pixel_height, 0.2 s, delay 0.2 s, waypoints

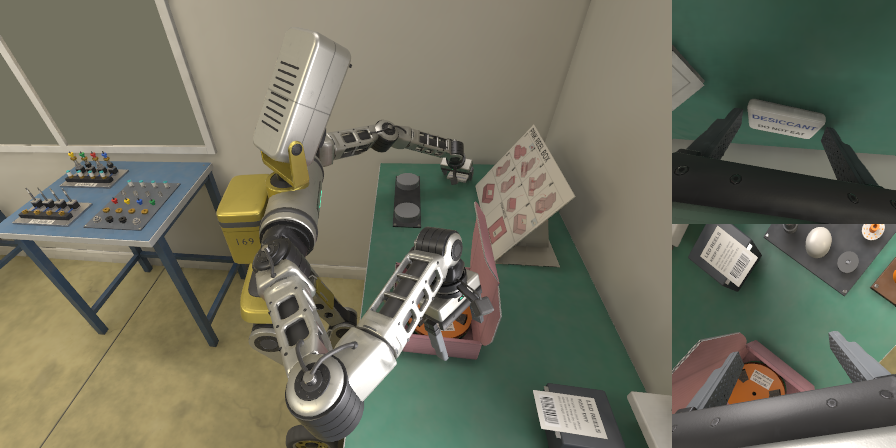R 187 621 388, 25 95 -19, -76 8 -64, 100. L 433 836 1255, 29 82 50, -87 0 50, 92. Base. Camera 858, -5 64 76, 100 8 0

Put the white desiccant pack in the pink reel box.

R459333236500500499500 L457174017500499500494 B500500500
